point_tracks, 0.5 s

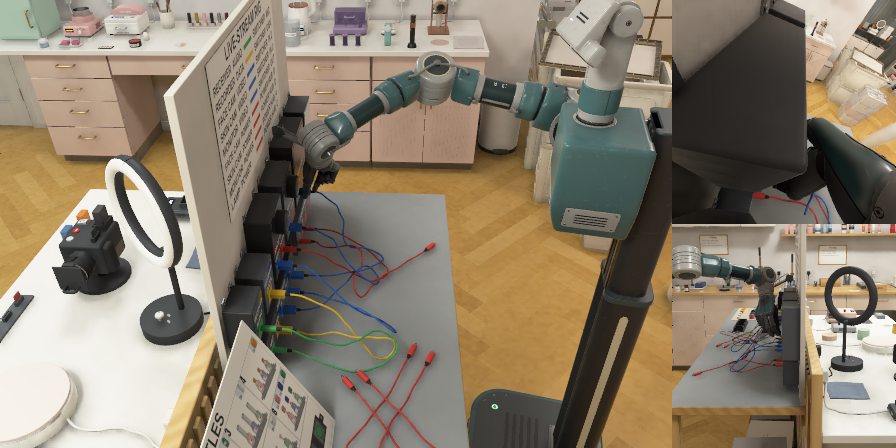R -68 -87 1490, -25 78 57, 32 -49 82, 31, tips 15 24 124, 24 70 125, 6 70 125, -10 41 63, -21 39 57. Base. Camera 972, -3 -81 -58
0: (319.4, 148.1, 1.422)
1: (304.5, 193.2, 1.469)
2: (311.6, 184.4, 1.511)
3: (0.015, 0.024, 0.124)
4: (0.024, 0.070, 0.125)
5: (0.006, 0.070, 0.125)
6: (-0.010, 0.041, 0.063)
7: (-0.021, 0.039, 0.057)
base: (0.000, 0.000, 0.000)

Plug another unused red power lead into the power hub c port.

0: (322.2, 145.0, 1.414)
1: (305.6, 189.7, 1.463)
2: (312.4, 180.9, 1.504)
3: (0.016, 0.024, 0.124)
4: (0.023, 0.070, 0.125)
5: (0.006, 0.069, 0.125)
6: (-0.010, 0.040, 0.065)
7: (-0.022, 0.039, 0.059)
